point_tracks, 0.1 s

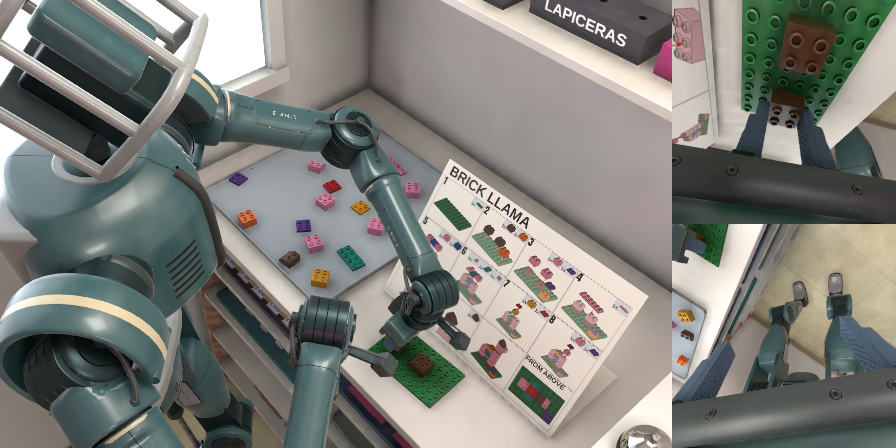R -22 223 1055, -5 49 87, -8 87 -49, 110. L 113 210 1319, -22 49 85, -73 49 -47, 30. Base. Camera 1120, -1 -71 -71
0: (322.7, 347.3, 0.950)
1: (323.5, 333.5, 1.087)
2: (315.7, 419.6, 1.023)
10: (416.8, 312.5, 1.218)
11: (386.8, 345.2, 1.308)
12: (405.7, 329.8, 1.331)
base: (0.000, 0.000, 0.000)

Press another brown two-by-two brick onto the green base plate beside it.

0: (322.7, 347.3, 0.950)
1: (323.6, 333.5, 1.087)
2: (315.8, 419.6, 1.023)
10: (416.8, 312.5, 1.218)
11: (392.5, 340.5, 1.315)
12: (400.1, 334.3, 1.324)
